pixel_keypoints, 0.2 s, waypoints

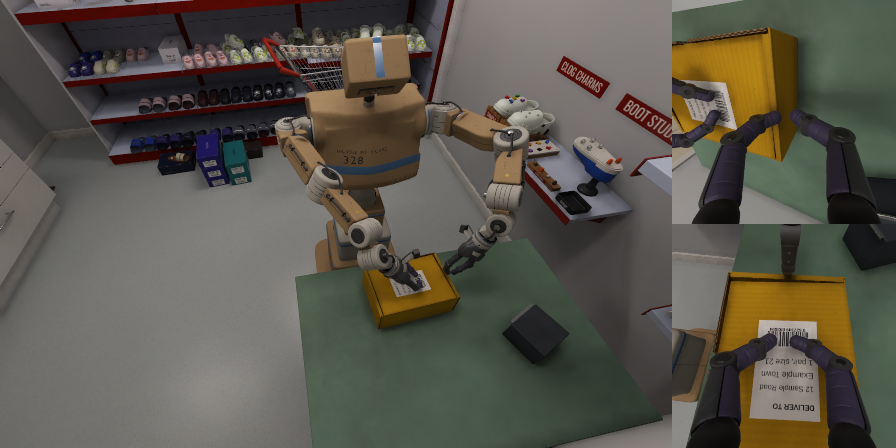R 258 174 966, 67 35 65, 23 73 -64, 14, tips 0 -16 145, 0 14 145. L 375 154 983, -33 68 66, 92 6 40, 9, tips 0 15 146, 0 -10 145. Base. Camera 961, -2 -65 -76

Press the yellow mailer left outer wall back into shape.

R560566504577572506582589500t500498501i500503502 L634541516617573520606574514t500500500i500485508
